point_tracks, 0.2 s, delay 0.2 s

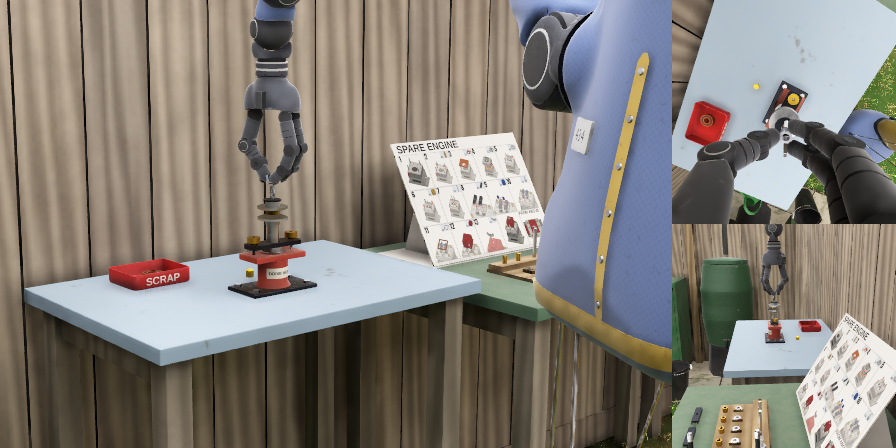R -120 -99 2063, -1 98 20, 89 10 -44, 8, tips 0 -17 176, 15 13 178, -15 14 178. Base. Camera 1322, 1 -98 -19
0: (271.0, 106.5, 2.039)
1: (264.9, 169.8, 2.069)
2: (277.8, 170.9, 2.057)
3: (0.000, -0.017, 0.176)
4: (0.015, 0.013, 0.178)
5: (-0.015, 0.014, 0.178)
base: (0.000, 0.000, 0.000)

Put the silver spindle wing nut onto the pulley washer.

0: (270.6, 107.4, 2.040)
1: (266.2, 170.9, 2.068)
2: (275.5, 171.7, 2.059)
3: (0.000, -0.012, 0.175)
4: (0.015, 0.010, 0.177)
5: (-0.015, 0.009, 0.177)
